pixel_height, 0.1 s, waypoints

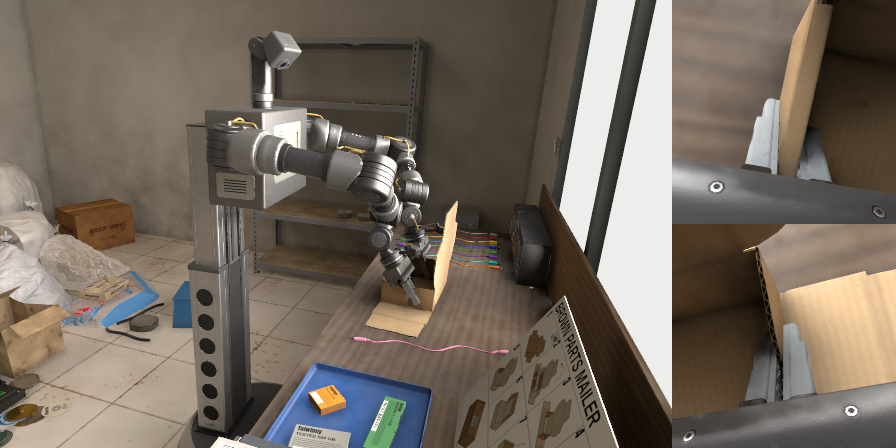R 251 578 1187, 53 82 -23, -41 1 -91, 2. L 328 586 1404, 36 92 -15, -40 0 -92, 9. Base. Camera 611, 1 29 96, 100 -3 0

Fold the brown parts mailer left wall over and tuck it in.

R416301027499500498498 L426277009498502496498 B501500500
